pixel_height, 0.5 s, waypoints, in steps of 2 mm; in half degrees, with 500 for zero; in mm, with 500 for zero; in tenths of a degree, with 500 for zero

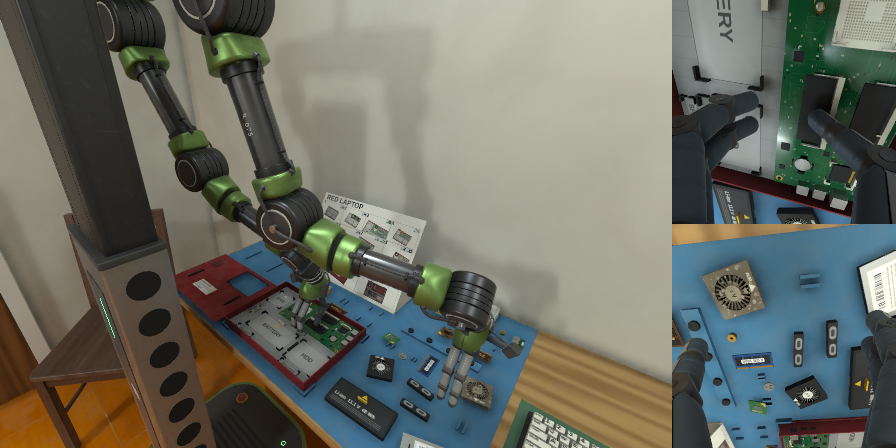R 259 544 465, 0 100 0, -67 0 -75, 126, tips 0 -75 146, 12 74 147, -12 74 147. L -75 608 675, -14 98 -17, 65 22 72, 41, tips 0 29 145, 12 -29 146, -12 -29 147. Base. Camera 652, 0 41 91, 100 0 0

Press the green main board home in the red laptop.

R462371053t500500500i500500500m500500500 L308328014500500500503t500503501i500499500m500499500 B500500500
